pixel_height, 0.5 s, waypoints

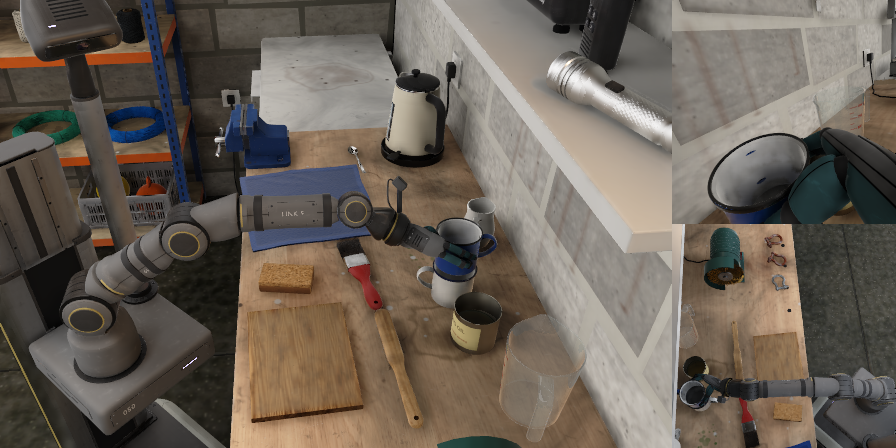R 228 719 891, 73 52 44, 52 0 -86, 75, tips 13 -8 104, 17 81 107, 3 79 105. Camera 854, 0 60 80, 100 1 0

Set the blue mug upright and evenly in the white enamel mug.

R455251121501500502485t500528503i500485502m500487499
